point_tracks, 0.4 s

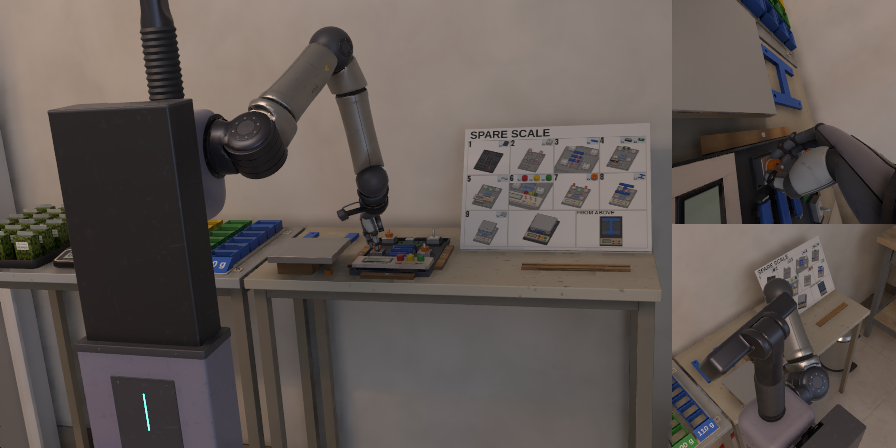R 93 49 1827, 27 92 29, -21 -23 95, 15, tips 14 25 104, 20 52 105, 5 54 105, -8 37 47. Base. Camera 550, -8 -96 -25
0: (361.5, 196.2, 1.793)
1: (376.9, 245.9, 1.810)
2: (373.0, 242.1, 1.843)
3: (0.014, 0.025, 0.104)
4: (0.020, 0.052, 0.105)
5: (0.005, 0.054, 0.105)
6: (-0.008, 0.037, 0.047)
base: (0.000, 0.000, 0.000)

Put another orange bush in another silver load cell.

0: (357.8, 182.8, 1.775)
1: (374.2, 236.4, 1.775)
2: (363.5, 226.3, 1.853)
3: (0.012, -0.002, 0.104)
4: (0.020, 0.082, 0.105)
5: (0.005, 0.081, 0.105)
6: (-0.008, 0.034, 0.053)
